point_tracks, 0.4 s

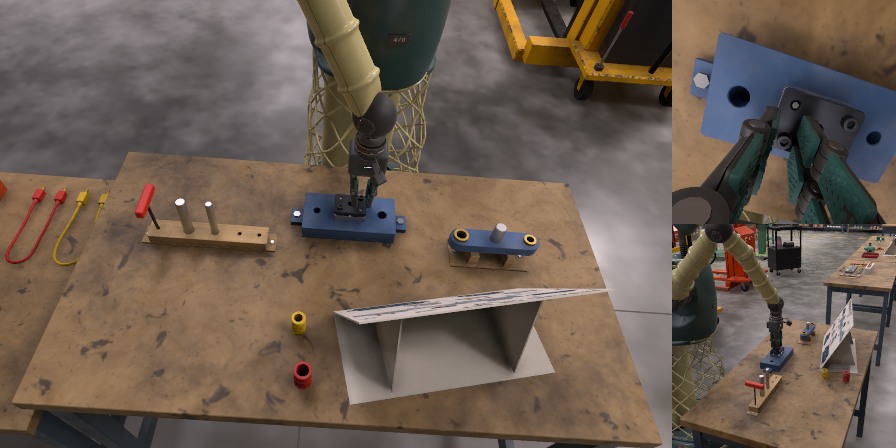R 61 -68 1063, -6 61 79, -100 -6 -3, 19. Camera 1744, 6 -61 -79
0: (367.0, 156.1, 0.969)
1: (369.5, 194.1, 1.064)
2: (352.6, 193.1, 1.063)

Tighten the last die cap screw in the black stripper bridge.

0: (367.4, 156.8, 0.971)
1: (367.2, 190.0, 1.075)
2: (355.9, 198.6, 1.056)
